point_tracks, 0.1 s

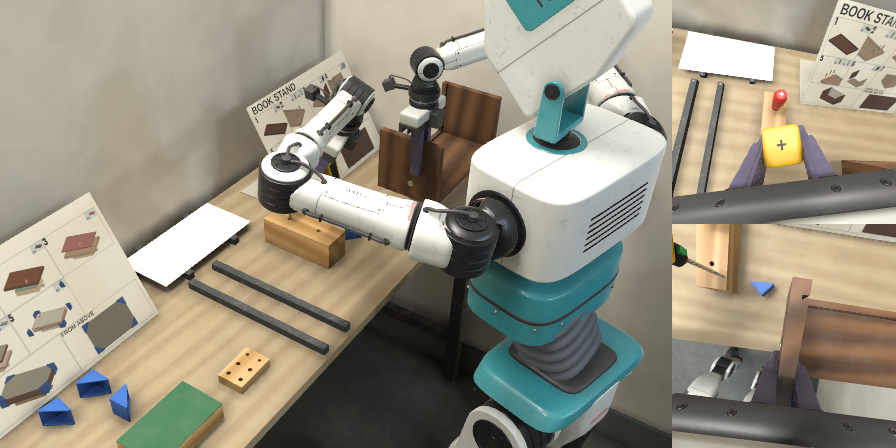R 191 -130 1776, 0 81 59, 57 -48 67, 16. L -34 -121 1688, -28 49 83, 39 -73 56, 42. Base. Camera 1947, 0 -81 -59
0: (421.1, 120.9, 1.705)
1: (413.6, 170.2, 1.764)
2: (421.2, 163.4, 1.788)
10: (334.5, 136.4, 1.589)
11: (324.9, 158.4, 1.706)
12: (313.7, 177.8, 1.671)
base: (0.000, 0.000, 0.000)

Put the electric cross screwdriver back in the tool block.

0: (420.6, 120.4, 1.699)
1: (415.7, 167.3, 1.767)
2: (419.9, 163.2, 1.780)
10: (335.4, 128.5, 1.606)
11: (319.9, 156.6, 1.713)
12: (306.7, 167.5, 1.678)
